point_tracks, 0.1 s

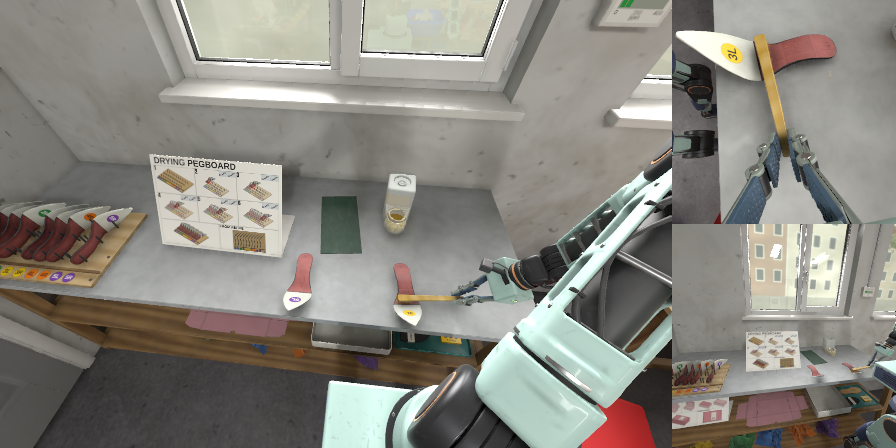R 352 207 778, -40 47 79, 1 -86 51, 13. Base. Head 6 49. Camera 761, 0 -66 -75
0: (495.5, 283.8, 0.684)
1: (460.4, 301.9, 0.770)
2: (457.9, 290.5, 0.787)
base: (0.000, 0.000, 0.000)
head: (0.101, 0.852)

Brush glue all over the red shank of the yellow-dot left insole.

0: (503.7, 283.8, 0.683)
1: (467.8, 301.3, 0.771)
2: (465.4, 291.1, 0.786)
head: (0.098, 0.850)
